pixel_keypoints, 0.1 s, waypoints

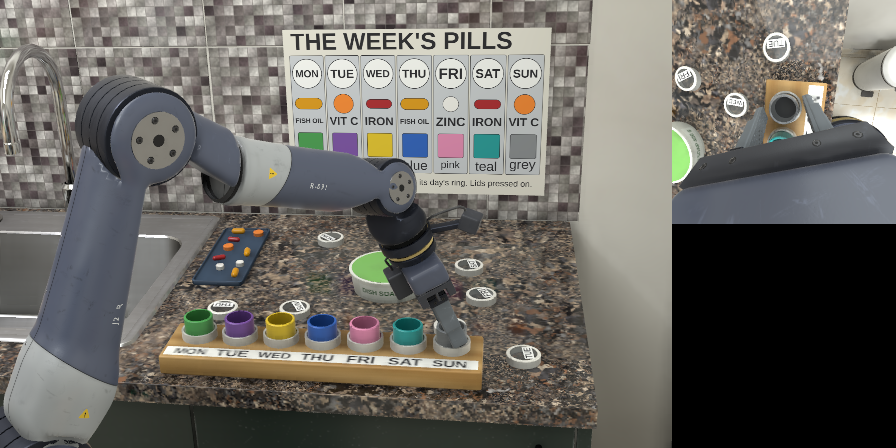R 150 133 1256, 43 80 42, 18 38 -91, 54. Base. Camera 1535, -4 -92 -39

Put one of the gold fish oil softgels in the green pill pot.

R569495493597586494613624493 B500500500
